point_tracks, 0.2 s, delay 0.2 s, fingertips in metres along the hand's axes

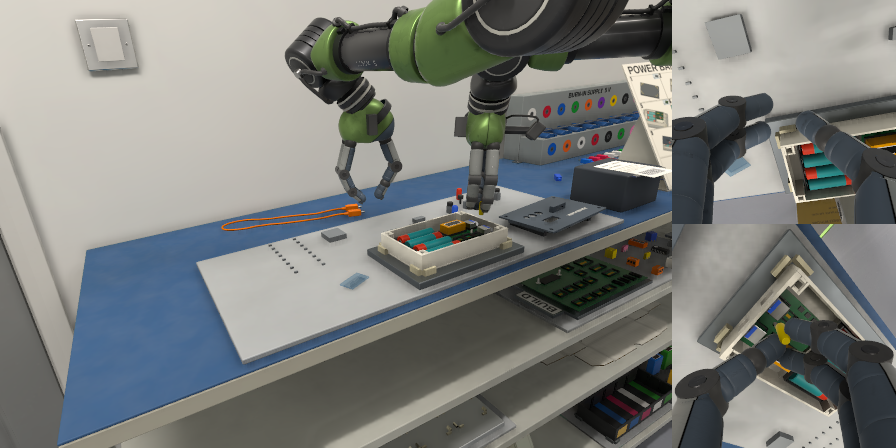R 231 -38 667, -3 98 20, -23 18 -96, 0, tips 0 -8 145, 12 9 147, -12 3 145. L 57 -56 702, 7 93 36, 98 -13 15, 17, tips 0 18 146, 12 -16 147, -12 -17 146. Base. Camera 308, -7 -93 -36
0: (484.2, 124.3, 0.644)
1: (476.2, 199.1, 0.677)
2: (477.4, 200.7, 0.657)
3 thumb: (0.000, -0.008, 0.145)
4 index: (0.012, 0.009, 0.147)
5 middle: (-0.012, 0.003, 0.145)
10: (365.2, 119.0, 0.658)
11: (378.7, 189.1, 0.704)
12: (357.6, 191.7, 0.699)
13 thumb: (0.000, 0.018, 0.146)
14 index: (0.012, -0.016, 0.147)
15 middle: (-0.012, -0.017, 0.146)
base: (0.000, 0.000, 0.000)

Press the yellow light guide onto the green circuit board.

0: (479.6, 138.2, 0.639)
1: (471.8, 212.9, 0.671)
2: (473.0, 214.8, 0.652)
3 thumb: (0.000, -0.002, 0.142)
4 index: (0.012, -0.001, 0.143)
5 middle: (-0.012, 0.001, 0.143)
10: (365.4, 119.0, 0.658)
11: (378.8, 189.2, 0.705)
12: (357.6, 191.7, 0.699)
14 index: (0.012, -0.017, 0.147)
15 middle: (-0.012, -0.017, 0.147)
